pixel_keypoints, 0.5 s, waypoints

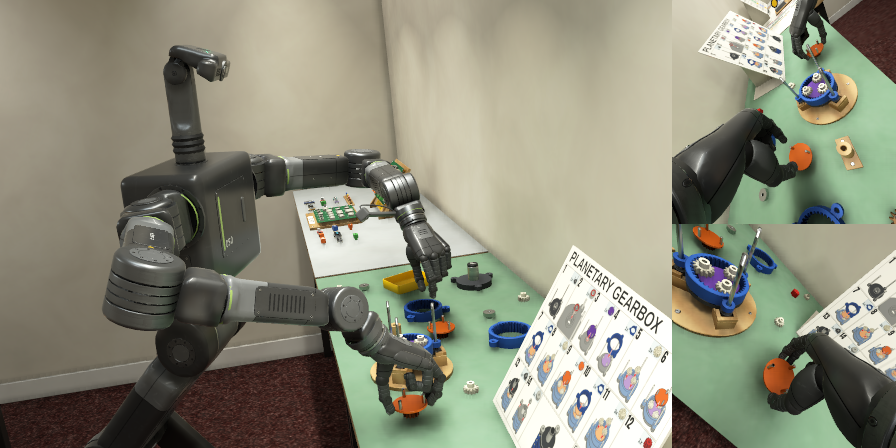R 123 295 1183, 13 96 24, 94 -19 28, 54, tips 15 12 124, 24 81 125, 6 81 125, -10 40 62, -21 40 55. L 192 137 1493, 16 96 23, -33 -17 93, 19, tips 15 -22 124, 15 -71 125, 7 -43 73, -10 -40 66, -22 -39 60. Base. Camera 628, -12 -96 -24

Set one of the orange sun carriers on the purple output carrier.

R565662501556768502588754499t500505500i500498500m500498500r500500500l500500500 L576496578574570574589573582t500500500i500500500m500500500r500500499l501500500 B500500500
